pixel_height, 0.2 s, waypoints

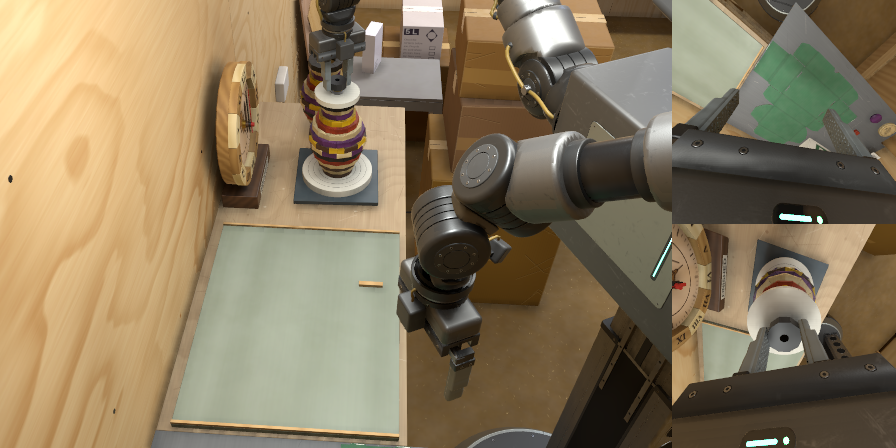R 3 812 1263, 0 100 0, 89 0 46, 38. L 116 696 481, 0 100 0, 37 0 -93, 110. Base. Camera 1091, 0 70 71, 100 0 0

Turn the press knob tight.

R337081280500557500495 L430351395500500500500 B500500500
